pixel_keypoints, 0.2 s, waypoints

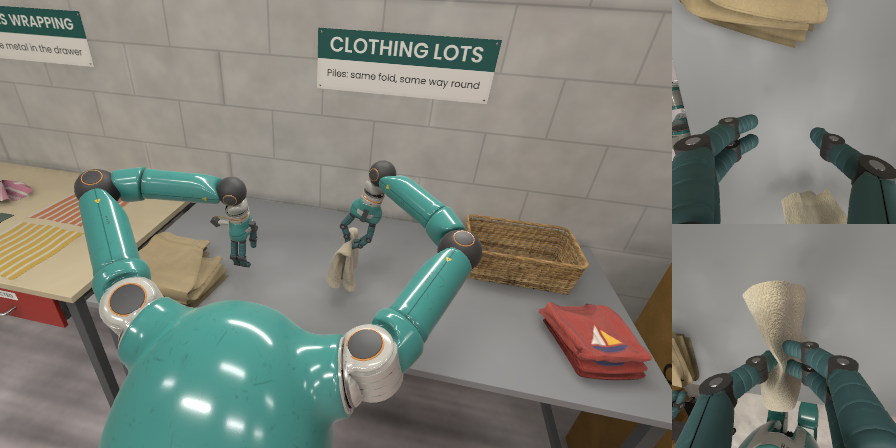R 51 52 1160, -31 78 54, 92 40 -5, 3, tips 0 -14 146, 12 6 146, -12 7 146. L -252 83 1132, 2 70 72, 23 -70 67, 54, tips 0 36 145, 12 -35 147, -12 -35 147. Base. Camera 828, 4 -85 -52

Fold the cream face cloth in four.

R530476500513523500519526500t500527485i500481490m500481491 L404498500416529497408554503t500500500i500500500m500500500 B500500500
